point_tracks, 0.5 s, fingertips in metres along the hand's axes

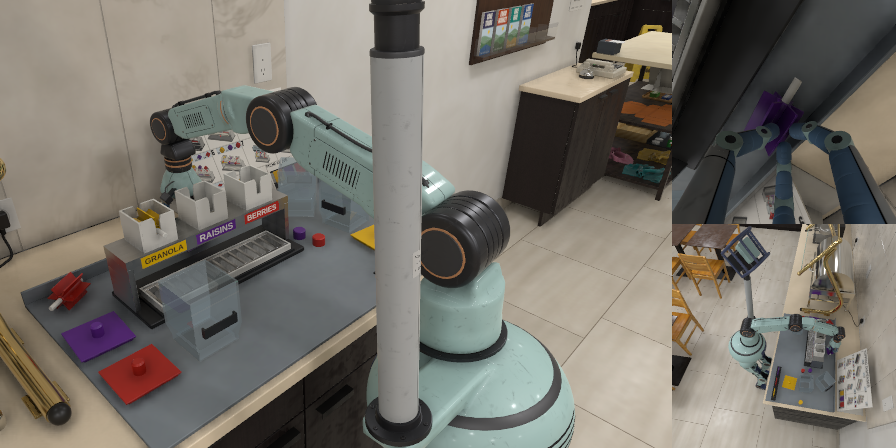R -360 2 1304, -1 87 49, -81 -29 51, 15, tips 0 -15 147, 14 8 147, -14 8 147. Base. Camera 698, 1 -87 -49
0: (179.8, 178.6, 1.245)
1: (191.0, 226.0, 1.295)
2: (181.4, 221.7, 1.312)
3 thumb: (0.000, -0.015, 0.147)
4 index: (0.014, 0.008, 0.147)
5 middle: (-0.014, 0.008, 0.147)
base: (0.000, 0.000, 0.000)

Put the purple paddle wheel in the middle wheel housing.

0: (179.8, 178.5, 1.245)
1: (189.0, 225.0, 1.298)
2: (183.5, 222.6, 1.309)
3 thumb: (0.000, -0.013, 0.146)
4 index: (0.006, 0.003, 0.147)
5 middle: (-0.006, 0.003, 0.147)
